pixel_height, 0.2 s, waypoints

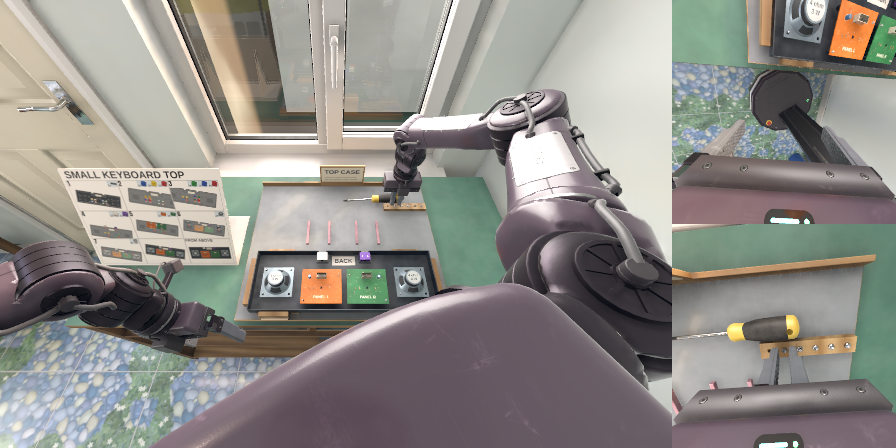R 207 677 565, 0 100 0, 100 0 0, 13. L -244 553 103, 35 93 -9, 94 -35 1, 110. Base. Head -30 55. Camera 727, 0 82 57, 100 0 0

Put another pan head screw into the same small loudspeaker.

R394203036 L213337174 B500500500
